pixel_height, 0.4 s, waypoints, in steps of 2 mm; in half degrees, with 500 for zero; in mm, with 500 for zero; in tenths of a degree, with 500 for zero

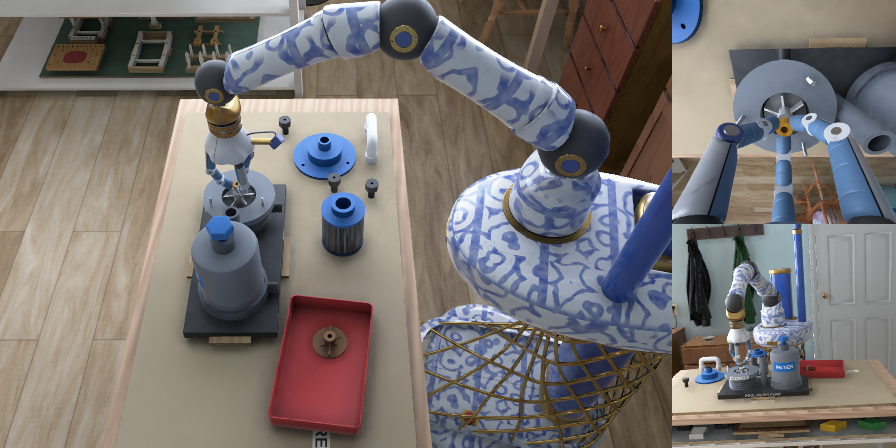R -196 934 843, 1 100 1, -51 1 -86, 13, tips 0 -14 147, 13 8 146, -12 7 146. Base. Camera 1874, 0 78 62, 100 0 0

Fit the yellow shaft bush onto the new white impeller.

R236182470500500500487t500514493i486490492m515490491 B500500500
